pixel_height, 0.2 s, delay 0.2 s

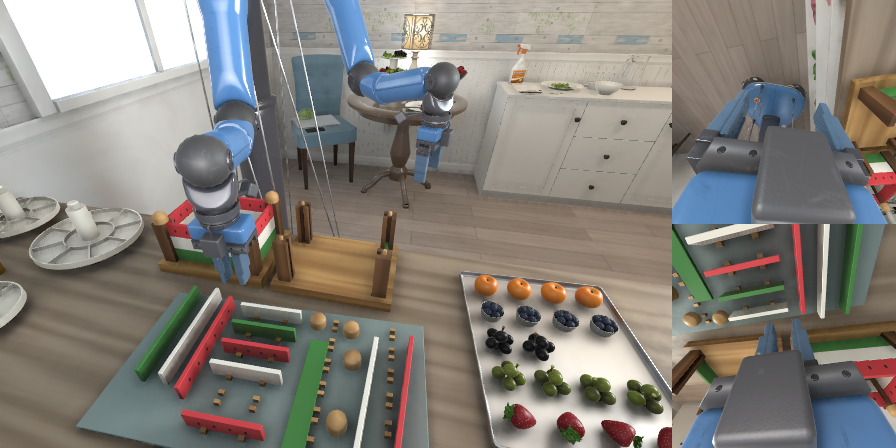R -188 411 432, 1 100 1, -99 1 17, 24. L 240 375 790, 0 100 0, -55 0 -83, 94. Base. Camera 539, 0 57 82, 100 1 0

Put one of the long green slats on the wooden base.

R187284103500499500500 L426169164 B500500500
